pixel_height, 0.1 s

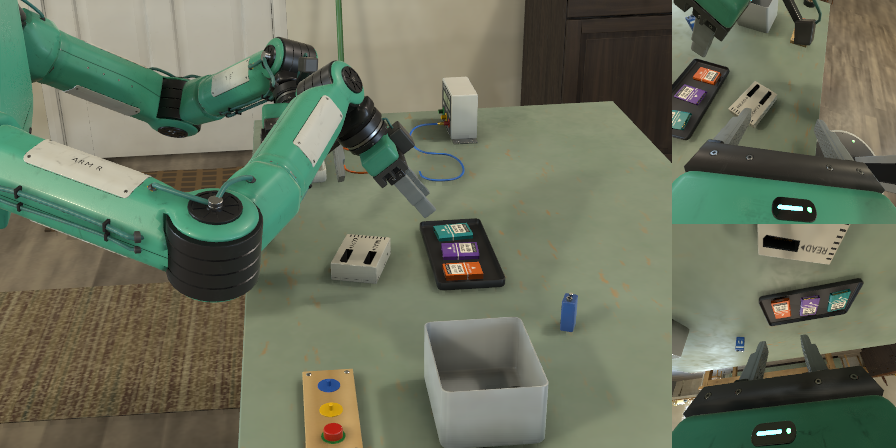R 102 597 1315, 61 79 4, -7 0 100, 49. L -67 600 1423, 12 64 -76, -99 -1 -17, 94. Camera 727, -2 43 90, 100 4 0

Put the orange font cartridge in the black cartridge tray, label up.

done
